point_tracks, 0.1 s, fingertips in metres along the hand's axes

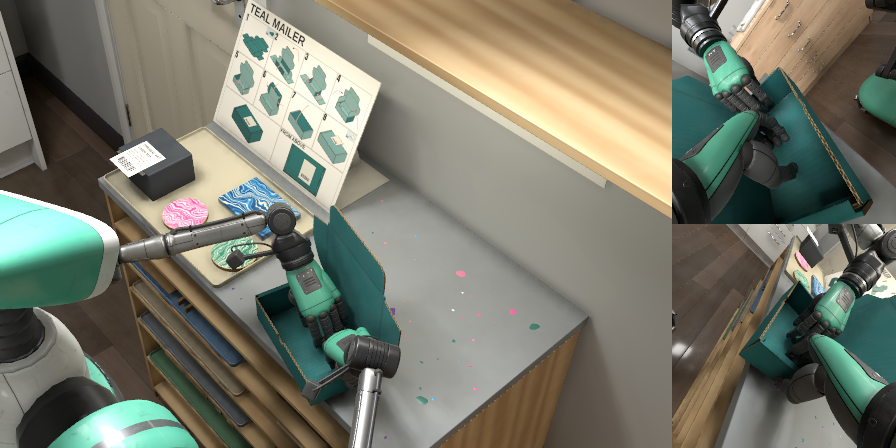R 20 264 1491, 14 65 75, -48 -61 62, 3, tips 16 39 122, 22 58 124, 4 58 124, -12 59 120, -28 58 109. L -42 194 1580, 8 69 72, -49 -60 63, 35, tips 15 -22 124, 21 -72 125, 4 -72 125, -13 -73 121, -27 -75 109. Base. Camera 2083, 1 -71 -70
0: (336.7, 339.2, 1.401)
1: (350.0, 382.7, 1.484)
2: (343.2, 372.8, 1.498)
3 thumb: (0.016, 0.039, 0.122)
4 index: (0.022, 0.058, 0.124)
5 middle: (0.004, 0.058, 0.124)
6 ring: (-0.012, 0.059, 0.120)
7 little: (-0.028, 0.058, 0.109)
10: (305.0, 288.1, 1.493)
11: (304.8, 319.8, 1.597)
12: (319.2, 340.7, 1.562)
13 thumb: (0.015, -0.022, 0.124)
14 index: (0.021, -0.072, 0.125)
15 middle: (0.004, -0.072, 0.125)
16 ring: (-0.013, -0.073, 0.121)
17 little: (-0.027, -0.075, 0.109)
base: (0.000, 0.000, 0.000)

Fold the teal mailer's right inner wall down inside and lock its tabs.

0: (336.7, 341.7, 1.404)
1: (349.5, 384.3, 1.488)
2: (343.8, 375.8, 1.500)
3 thumb: (0.020, 0.071, 0.105)
4 index: (0.020, 0.039, 0.116)
5 middle: (0.004, 0.046, 0.119)
6 ring: (-0.012, 0.057, 0.120)
7 little: (-0.027, 0.056, 0.108)
10: (305.2, 288.7, 1.493)
11: (304.8, 320.1, 1.598)
12: (319.6, 341.5, 1.562)
13 thumb: (0.015, -0.021, 0.124)
14 index: (0.021, -0.075, 0.126)
16 ring: (-0.013, -0.072, 0.121)
